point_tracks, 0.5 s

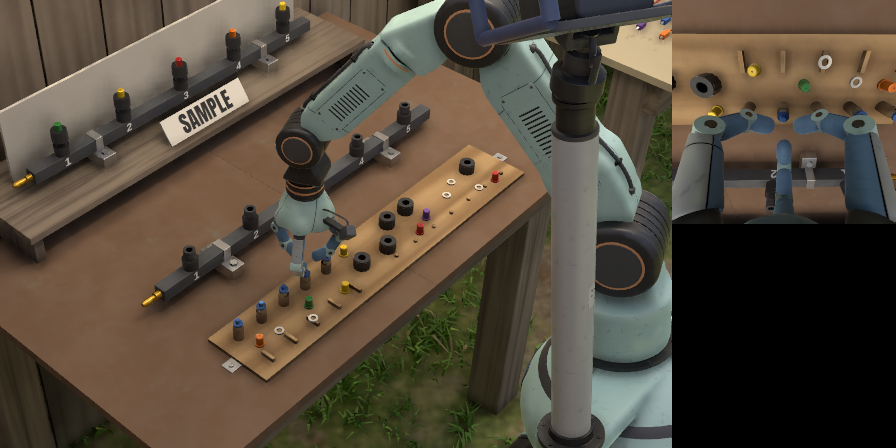R -51 62 1832, -2 76 65, -95 19 -26, 24, tips 0 -20 133, 18 10 132, -17 10 132. Base. Camera 2109, 2 -76 -65
0: (303.9, 203.9, 1.754)
1: (316.4, 257.9, 1.837)
2: (290.6, 263.3, 1.826)
3: (0.000, -0.020, 0.133)
4: (0.018, 0.010, 0.132)
5: (-0.017, 0.010, 0.132)
base: (0.000, 0.000, 0.000)

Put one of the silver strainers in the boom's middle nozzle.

0: (304.6, 217.8, 1.772)
1: (317.5, 270.2, 1.856)
2: (291.8, 275.9, 1.845)
4: (0.018, 0.010, 0.133)
